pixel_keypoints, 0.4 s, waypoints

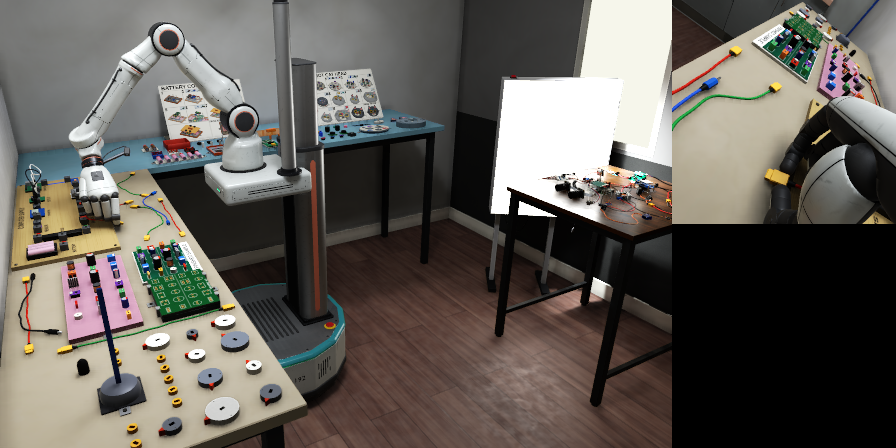R -703 5 1730, 6 93 37, 45 30 -84, 5, tips 25 46 155, 26 83 157, 9 64 89, -14 60 80, -31 59 72. Base. Camera 1516, -2 -92 -39

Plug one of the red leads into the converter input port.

R266452496280499503282505499t499499501i500500500m500500500r500500500l501500500 B500500500
